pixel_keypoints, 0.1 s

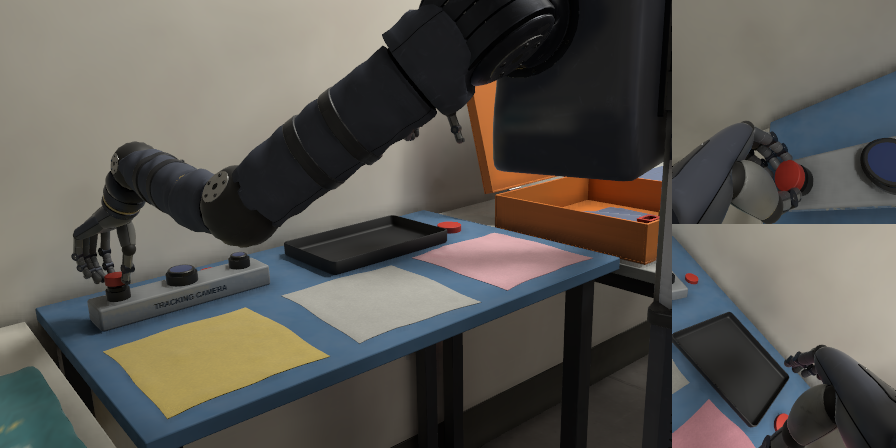R 196 -177 1355, 6 96 26, -77 -12 62, 96, tips 15 -12 123, 21 106 124, 4 106 125, -13 107 122, -28 104 102. L -368 84 1131, 4 96 27, 83 12 -55, 30, tips 15 -24 124, 22 -70 126, 3 -69 125, -12 -62 122, -28 -64 109. Base. Camera 441, -6 -96 -26

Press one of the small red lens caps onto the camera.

R595277500 L273475502289581505275575498t503470489i498522493m501511496r500500500
